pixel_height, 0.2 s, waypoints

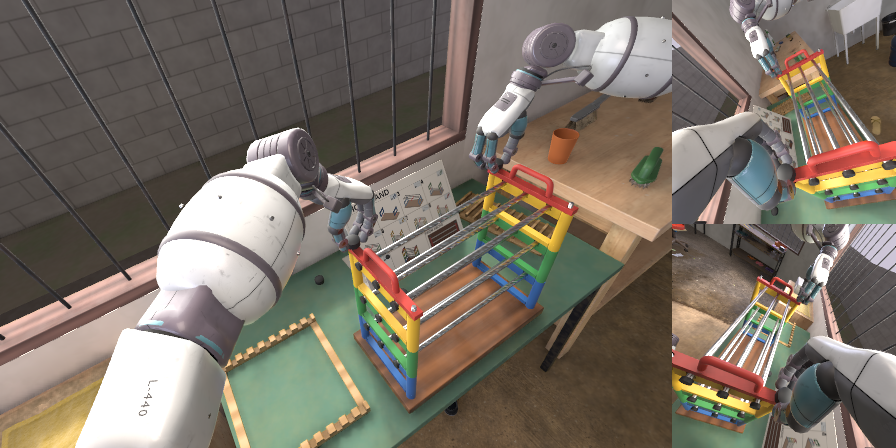R 327 503 721, 9 100 3, -92 10 -38, 23, tips 22 36 153, 34 77 154, 9 81 154. L -33 500 505, -6 100 -6, -69 -8 -72, 23, tips 21 -34 153, 33 -78 154, 8 -77 154. Base. Camera 918, -9 67 74, 99 13 0

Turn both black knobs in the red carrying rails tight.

R496160414501545502485t501510497i499495498m500495498 L352237417499546501485t501489498i499506498m500505498 B500500500
